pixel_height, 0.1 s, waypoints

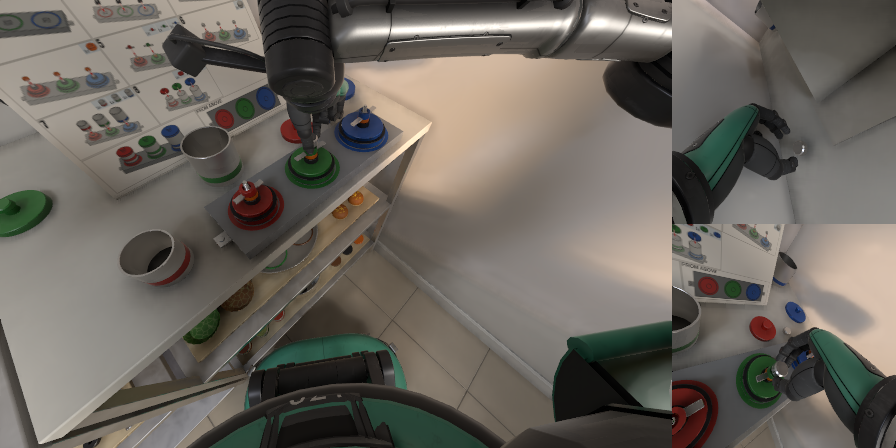R -34 259 315, 0 100 8, 5 -8 100, 21, tips 14 28 124, 24 65 125, 6 63 125, -10 43 56, -22 42 51. L -557 304 429, -16 98 14, -61 1 -79, 38, tips 15 -20 124, 23 -73 125, 6 -73 125, -10 -40 66, -22 -39 60. Base. Camera 353, 3 87 50, 100 -4 0

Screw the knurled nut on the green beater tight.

R309137094500483500505t500498500i500502500m500502500r500500500l500500500 L058110049500500500499t500500500i500500500m500499500r501500500l501500500 B499500500
